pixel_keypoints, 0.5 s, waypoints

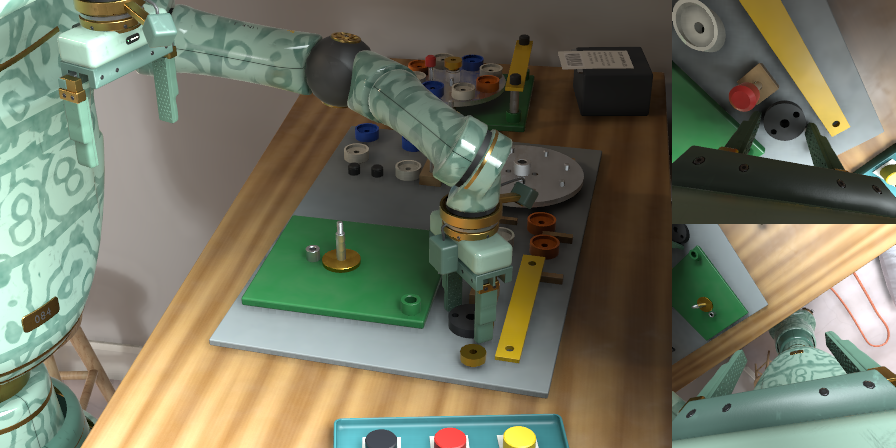R -215 -96 1162, 4 86 51, -57 44 -70, 110. L 156 108 1323, 4 86 50, 40 45 -80, 62. Base. Camera 794, -4 -86 -51

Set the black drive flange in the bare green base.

R278197500 L632505501644657506616615495 B500500500
